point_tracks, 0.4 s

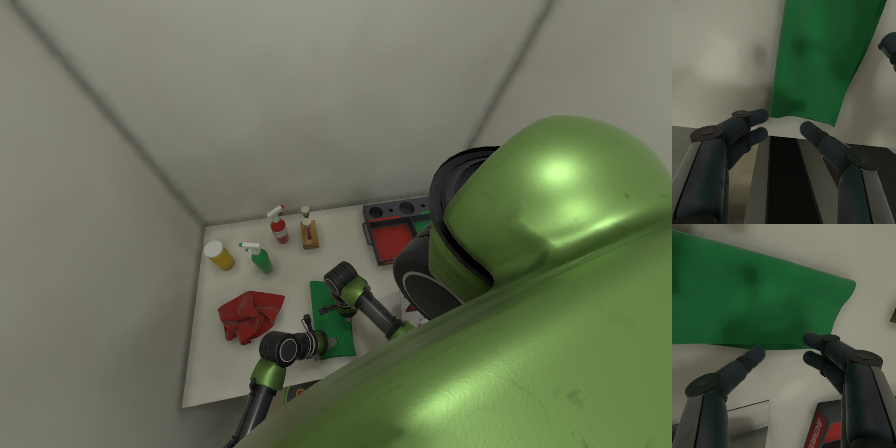R 16 286 875, -12 32 94, -40 -88 25, 41, tips 0 -29 145, 12 28 146, -12 28 147. L -50 400 787, 8 53 85, 96 -26 7, 34, tips 0 26 146, 12 -25 147, -12 -25 147. Base. Head -38 57. Camera 1781, 0 -54 -84
0: (344.6, 302.4, 0.762)
1: (342.8, 311.2, 0.867)
2: (336.0, 294.9, 0.883)
3: (0.000, -0.029, 0.145)
4: (0.012, 0.028, 0.146)
5: (-0.012, 0.028, 0.147)
10: (313.4, 343.1, 0.685)
11: (327.4, 344.7, 0.789)
12: (311.1, 349.8, 0.785)
13: (0.000, 0.026, 0.146)
14: (0.012, -0.025, 0.147)
15: (-0.012, -0.025, 0.147)
base: (0.000, 0.000, 0.000)
head: (-0.669, 1.001)

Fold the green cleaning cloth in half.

0: (351.3, 309.6, 0.753)
1: (348.1, 318.2, 0.857)
2: (332.8, 310.0, 0.856)
4: (0.012, 0.029, 0.147)
5: (-0.012, 0.029, 0.147)
10: (305.0, 343.6, 0.686)
11: (320.9, 344.6, 0.789)
12: (304.8, 350.1, 0.786)
13: (0.000, 0.027, 0.146)
